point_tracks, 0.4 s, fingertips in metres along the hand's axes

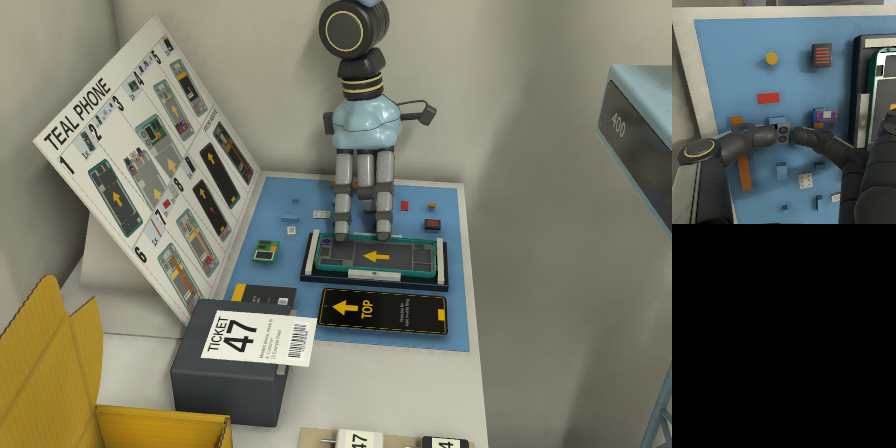R 65 -31 1145, 14 89 43, -21 45 -87, 15, tips 0 -20 158, 30 123 159, 0 18 161, -30 123 159. Camera 618, 2 -83 -55
0: (367.4, 129.9, 1.094)
1: (378.6, 198.1, 1.161)
2: (374.9, 207.7, 1.130)
3 thumb: (0.000, -0.020, 0.158)
4 index: (0.030, 0.123, 0.159)
5 middle: (0.000, 0.018, 0.161)
6 ring: (-0.030, 0.123, 0.159)

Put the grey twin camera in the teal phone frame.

0: (366.7, 129.3, 1.093)
1: (377.4, 198.8, 1.156)
2: (374.7, 205.9, 1.133)
3 thumb: (0.000, -0.015, 0.158)
4 index: (0.030, 0.125, 0.156)
5 middle: (0.000, 0.012, 0.160)
6 ring: (-0.030, 0.125, 0.156)
